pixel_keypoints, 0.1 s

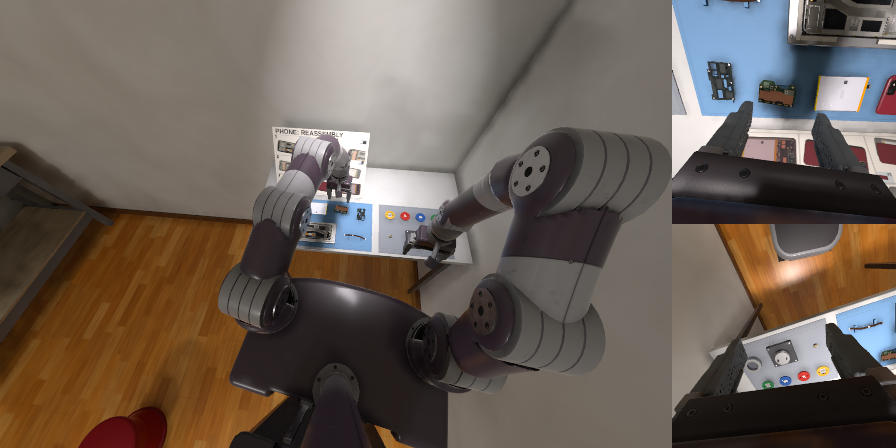R 268 91 695, 0 49 87, -97 -22 12, 94. L 14 -116 969, -1 51 86, -97 -21 11, 71. Base. Camera 894, 0 -49 -87

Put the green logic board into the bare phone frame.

R601518499604550499567537499 L504439543494462540513468540 B500500500
